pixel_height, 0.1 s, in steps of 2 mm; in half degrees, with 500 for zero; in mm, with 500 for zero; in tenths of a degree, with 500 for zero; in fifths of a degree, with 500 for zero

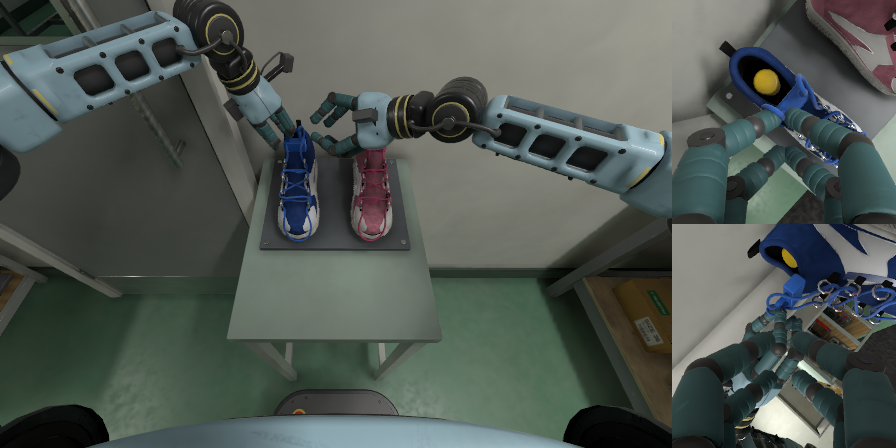R -21 320 421, -81 43 39, 0 67 -74, 12, tips 19 -14 131, 19 14 131, -19 14 131, -19 -14 131. L -114 371 465, 23 95 20, 64 1 -77, 1, tips 19 7 130, 19 -9 130, -19 -4 132, -19 6 132. Base. Head 0 55. Camera 1371, 0 83 56, 100 0 0

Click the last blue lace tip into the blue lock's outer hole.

R323128525t500500500i500500500m500500500r500500500 L278135501499500501499t500490496i500516493m500521488r500480489 B500500500
